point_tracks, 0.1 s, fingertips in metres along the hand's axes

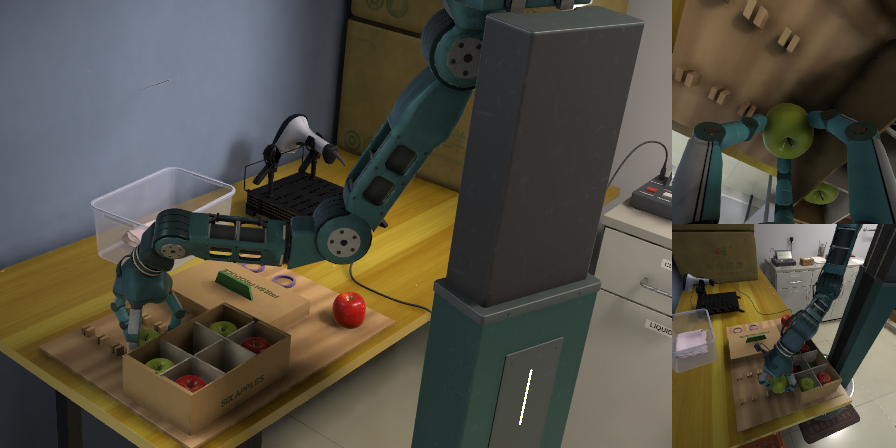R -332 200 1638, -9 90 44, 82 31 -48, 55, tips 0 -31 152, 33 19 152, -33 19 152. Base. Camera 1714, 9 -90 -44
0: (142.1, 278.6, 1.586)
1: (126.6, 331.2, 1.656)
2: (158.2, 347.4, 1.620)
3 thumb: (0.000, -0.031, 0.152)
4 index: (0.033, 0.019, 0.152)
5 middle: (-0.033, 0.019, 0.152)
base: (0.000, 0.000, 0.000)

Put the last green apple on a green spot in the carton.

0: (141.8, 268.4, 1.578)
1: (129.2, 323.2, 1.645)
2: (154.7, 336.1, 1.616)
3 thumb: (0.000, -0.023, 0.149)
4 index: (0.020, 0.012, 0.148)
5 middle: (-0.020, 0.012, 0.148)
